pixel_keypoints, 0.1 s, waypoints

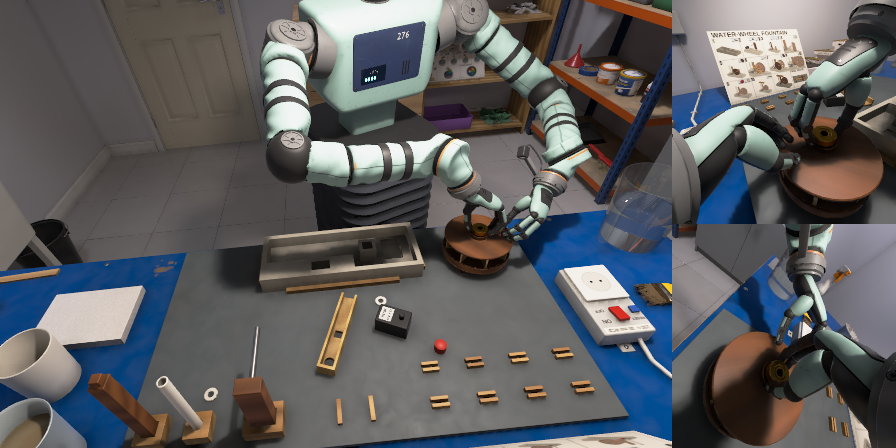R 313 7 793, 5 75 66, 98 9 -19, 28, tips 12 20 104, 18 60 105, 3 60 105. L 369 11 791, -62 60 51, 7 -61 79, 16, tips 13 -25 105, 18 -54 106, 4 -54 105. Base. Camera 650, -7 -75 -66

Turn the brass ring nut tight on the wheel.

R653437500636498508648511491t502508498i500493499m500497500 L717455504664498507670517501t500500499i500500499m498497502 B500500500
